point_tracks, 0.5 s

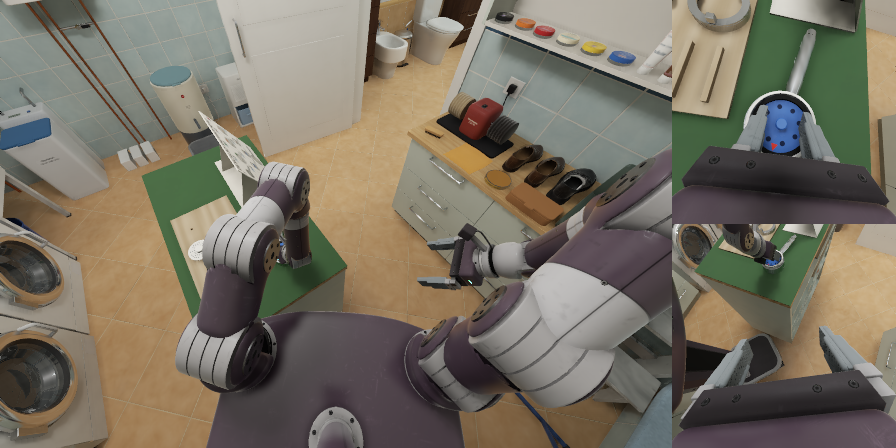R 235 99 629, -61 15 78, 40 -79 46, 94. L -191 87 928, -37 -2 93, 83 -47 32, 45. Base. Camera 871, 0 -55 -83
0: (478.4, 260.6, 0.536)
1: (422.8, 282.5, 0.603)
2: (433.0, 243.4, 0.655)
10: (290.3, 250.3, 0.817)
11: (291.5, 242.1, 0.939)
12: (275.9, 250.8, 0.918)
base: (0.000, 0.000, 0.000)

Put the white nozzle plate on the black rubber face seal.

0: (478.6, 260.6, 0.536)
1: (422.9, 282.6, 0.603)
2: (433.1, 243.4, 0.655)
10: (288.7, 242.2, 0.789)
11: (293.0, 235.1, 0.912)
12: (277.4, 244.9, 0.896)
